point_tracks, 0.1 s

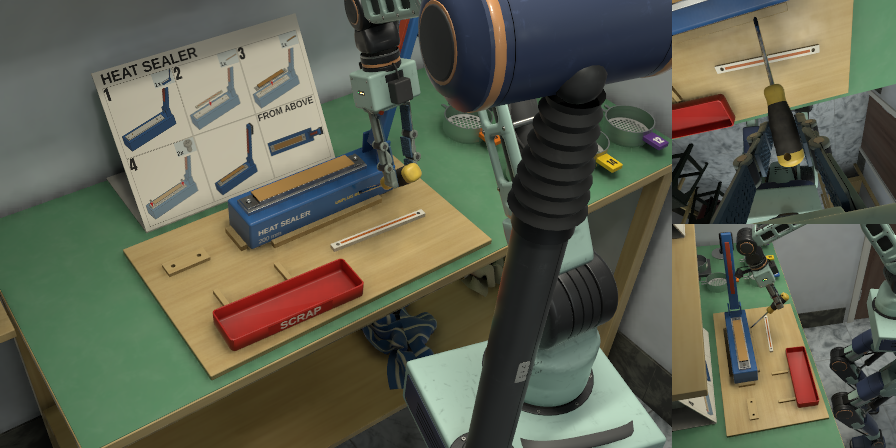R 109 -91 1426, 20 89 40, 82 -37 43, 32. Camera 1806, 2 -75 -66
0: (387.5, 101.9, 1.377)
1: (387.4, 174.7, 1.414)
2: (411.6, 164.1, 1.437)

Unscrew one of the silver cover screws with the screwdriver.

0: (384.9, 100.4, 1.383)
1: (392.0, 169.9, 1.426)
2: (401.6, 165.9, 1.434)
